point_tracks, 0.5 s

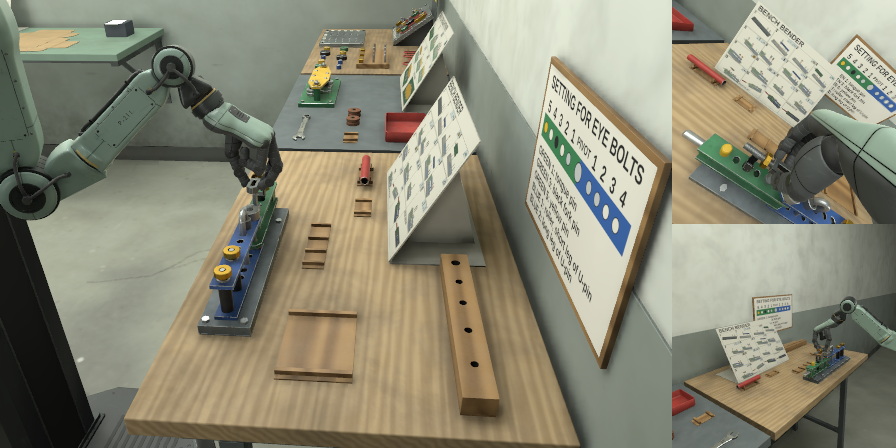R -163 -90 1104, 1 86 50, 100 3 -7, 17, tips 20 37 148, 31 73 150, 8 73 150, -14 51 68. Base. Camera 626, -1 -86 -50
0: (248.6, 121.0, 1.043)
1: (244.9, 177.9, 1.105)
2: (263.0, 178.4, 1.102)
3: (0.020, 0.037, 0.148)
4: (0.031, 0.073, 0.150)
5: (0.008, 0.073, 0.150)
6: (-0.014, 0.051, 0.068)
base: (0.000, 0.000, 0.000)

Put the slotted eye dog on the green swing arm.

0: (247.6, 124.1, 1.046)
1: (248.8, 180.7, 1.108)
2: (259.6, 180.7, 1.107)
3: (0.020, 0.052, 0.144)
4: (0.030, 0.067, 0.148)
5: (0.008, 0.065, 0.147)
